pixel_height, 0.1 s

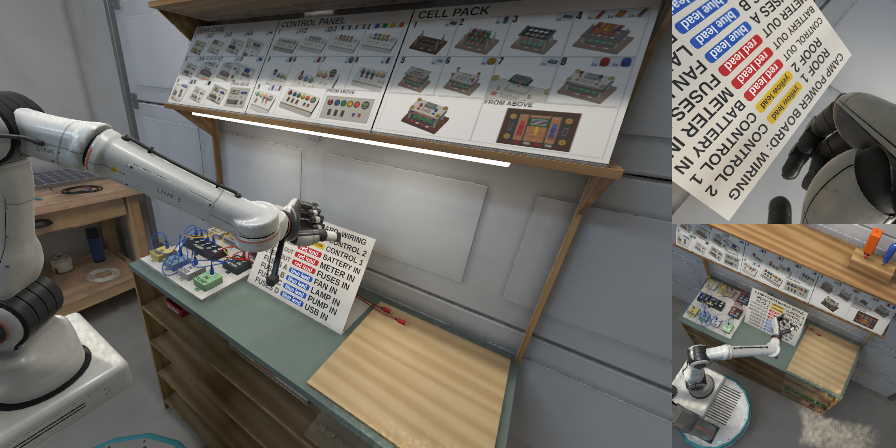R 17 358 743, 86 24 44, -49 24 84, 10, tips 25 45 155, 25 89 156, 9 62 105, -14 57 94, -30 56 84. Base. Camera 662, 3 40 91, 100 -6 0

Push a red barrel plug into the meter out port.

R345239292483491492499t500500500i500499500m500500500r500500500l500500500 B500500500
